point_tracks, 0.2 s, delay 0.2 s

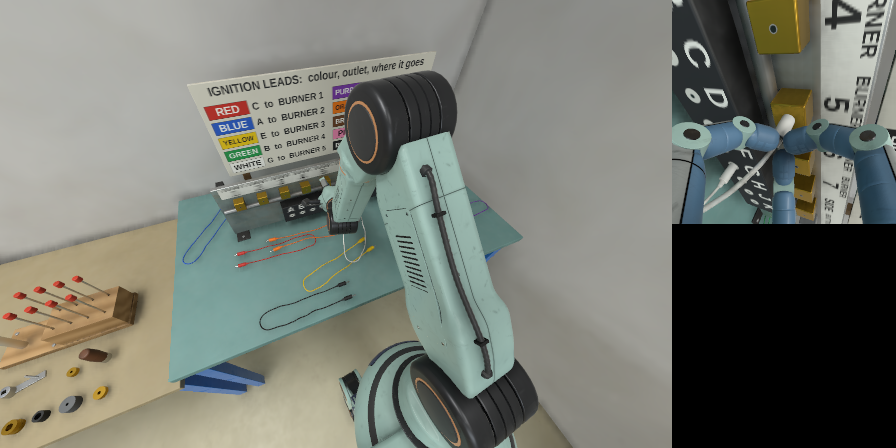R -26 -130 812, -17 -48 86, 50 -79 -35, 8, tips 0 -13 132, 7 4 131, -12 7 132. Base. Camera 1547, 0 -62 -78
0: (333.0, 200.4, 0.709)
1: (325.9, 190.5, 0.817)
2: (329.6, 184.0, 0.808)
3: (0.000, -0.013, 0.132)
4: (0.007, 0.004, 0.131)
5: (-0.012, 0.007, 0.132)
base: (0.000, 0.000, 0.000)

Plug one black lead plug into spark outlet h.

0: (334.6, 207.3, 0.659)
1: (326.5, 199.1, 0.772)
2: (333.5, 188.1, 0.758)
3: (0.000, -0.020, 0.132)
4: (0.018, 0.010, 0.132)
5: (-0.019, 0.011, 0.132)
